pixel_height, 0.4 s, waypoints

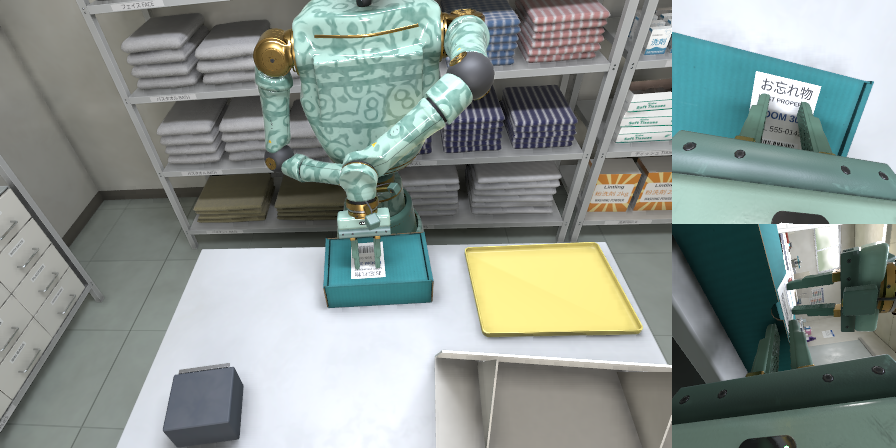R -14 753 802, -2 7 -100, 0 -100 -7, 13. L -14 737 688, 0 94 -33, -100 0 1, 35. Base. Camera 827, -8 66 74, 99 11 0

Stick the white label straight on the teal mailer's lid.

R365233073500500500500 L366246084503500500500 B500500500
